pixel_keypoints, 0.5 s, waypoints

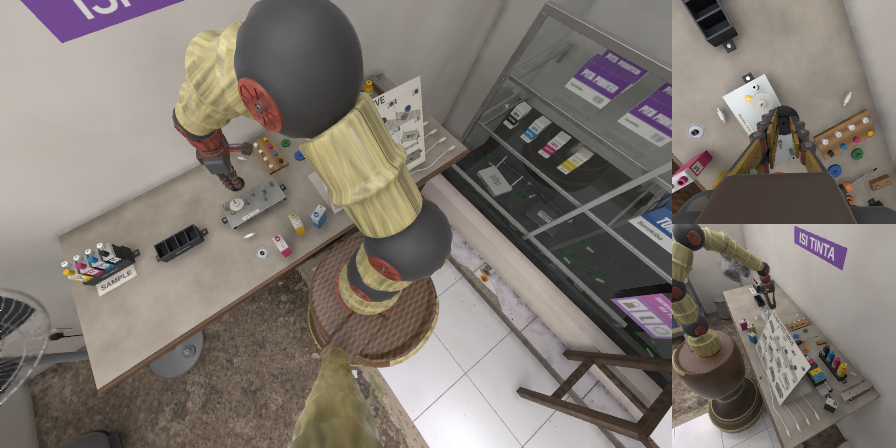R -324 -138 788, -10 30 95, -16 -95 28, 19. Base. Camera 1650, -1 -39 -92

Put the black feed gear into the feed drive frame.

R388420519404457514405450510 B500500500
